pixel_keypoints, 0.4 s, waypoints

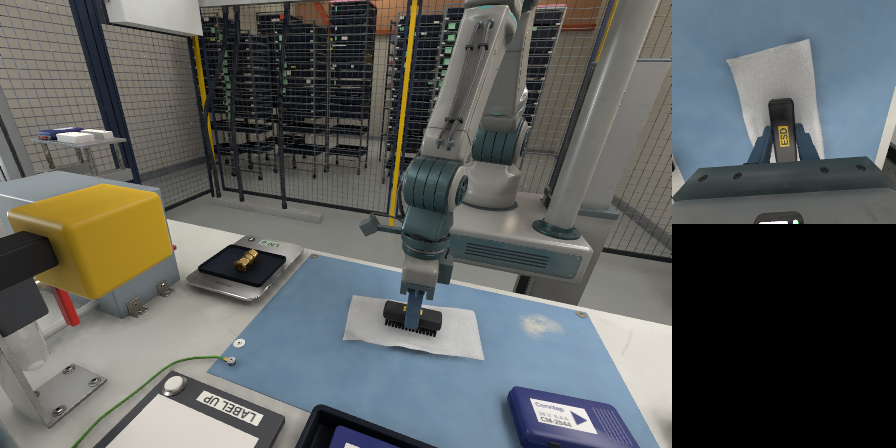R 129 149 515, -2 91 42, 31 -39 87, 31. Camera 379, 2 -91 -42

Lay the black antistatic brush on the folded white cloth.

R585538500573654476578610521
